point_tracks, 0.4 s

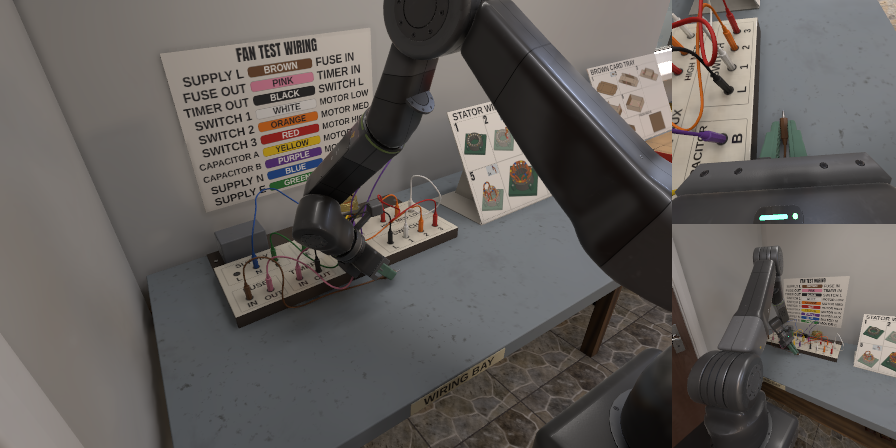R 108 100 792, 63 45 63, 49 39 -78, 11. Base. Camera 1335, -9 -87 -49
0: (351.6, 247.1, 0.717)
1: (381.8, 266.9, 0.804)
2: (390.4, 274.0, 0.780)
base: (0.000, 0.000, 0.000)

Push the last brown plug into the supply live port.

0: (345.4, 234.8, 0.635)
1: (379.6, 258.5, 0.721)
2: (387.6, 260.8, 0.707)
